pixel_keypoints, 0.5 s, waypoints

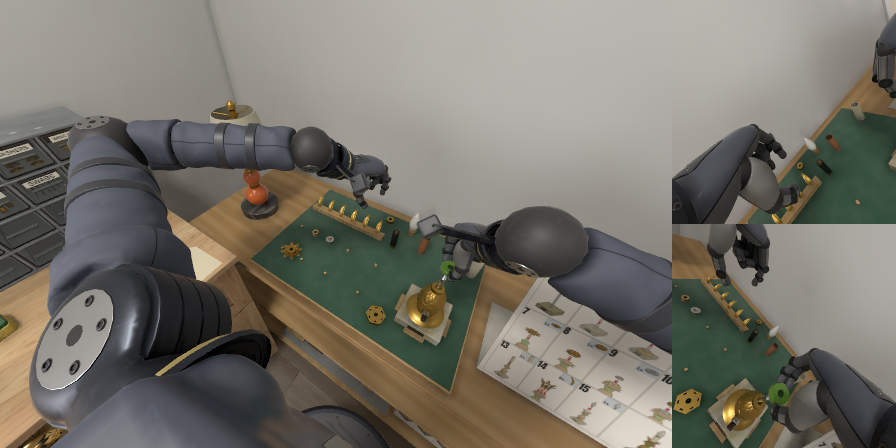R 224 82 457, 0 71 71, 28 -68 68, 27, tips 15 26 124, 23 68 125, 7 68 125, -10 43 56, -22 41 51. L 90 -64 567, 21 58 79, -79 58 -21, 25, tips 15 -19 124, 15 -75 125, 6 -43 74, -10 -40 66, -21 -39 59. Base. Camera 611, 0 -70 -71

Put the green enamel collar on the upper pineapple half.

R636504525612577532611557509t500513497i499493498m500493498r500499500l501499501 L531399500t500500500i500500500m500500500r500500500l500500500
